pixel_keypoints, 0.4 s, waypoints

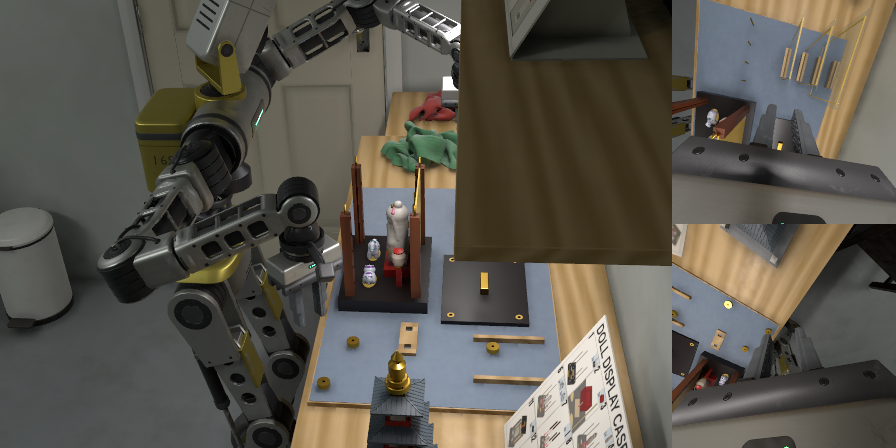R -42 143 1422, 6 84 54, -78 38 -49, 31. L 288 -215 1940, 9 68 73, 99 2 -14, 22. Base. Camera 1186, -6 -84 -54

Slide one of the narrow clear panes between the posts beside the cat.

R467539500 L654303563662363560642363560 B500500500
